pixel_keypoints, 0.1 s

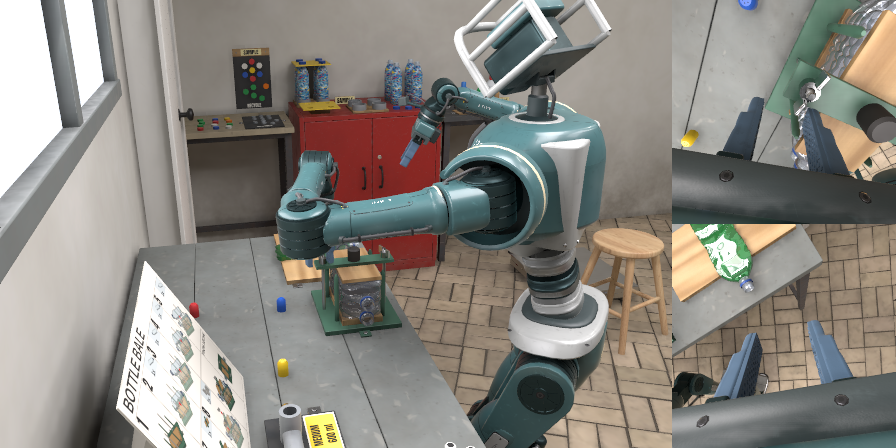R 189 -176 1780, -45 80 39, 14 -37 92, 44. L -36 75 1410, 2 93 36, 92 -16 36, 38. Base. Camera 728, -2 -93 -36

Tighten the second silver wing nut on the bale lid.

R590345500 L484467514498541514473548514 B500500500
